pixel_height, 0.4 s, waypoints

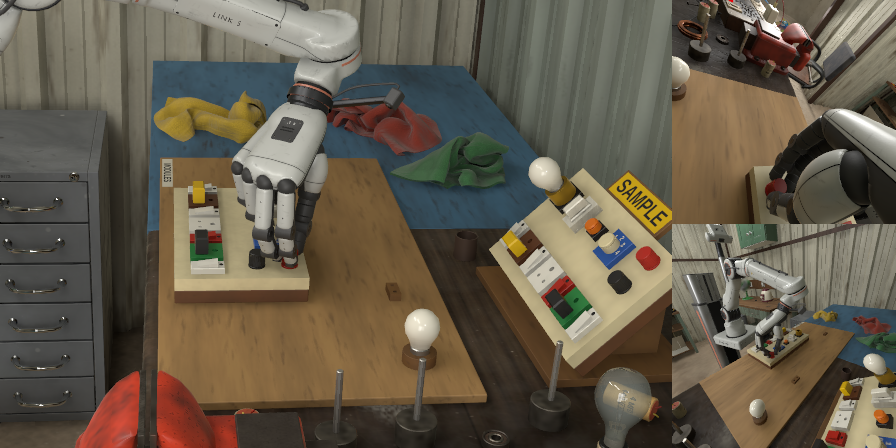R -25 676 1413, 1 100 0, -47 0 -88, 10, tips 22 51 176, 34 84 178, 9 80 178, -14 61 80, -31 59 72. Base. Camera 755, 2 41 91, 100 -6 0

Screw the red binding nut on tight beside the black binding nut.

R289246079500511501490t502516495i498490497m499492497r500500500l501500500 B500500500
